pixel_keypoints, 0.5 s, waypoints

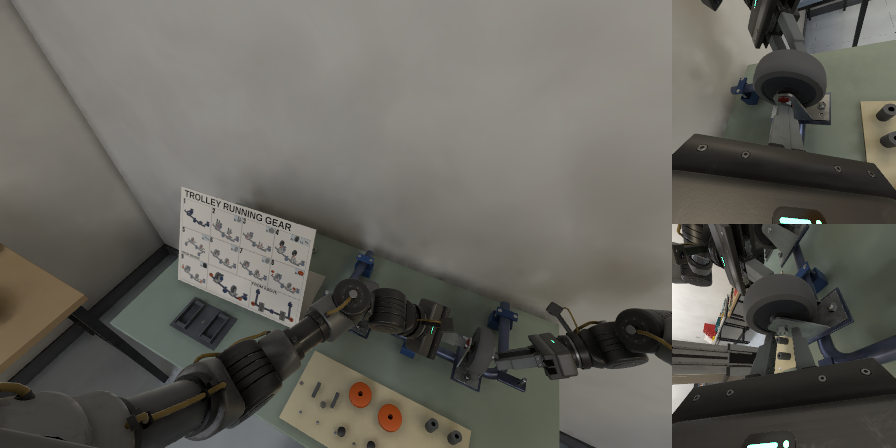R 355 295 662, -91 28 30, 31 -1 95, 23. L 274 262 690, 83 42 37, -39 91 -18, 0. Base. Camera 817, 0 -69 -73

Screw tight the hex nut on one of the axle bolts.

R732727415661715517666686484 L583649498620679497623667497 B500500500
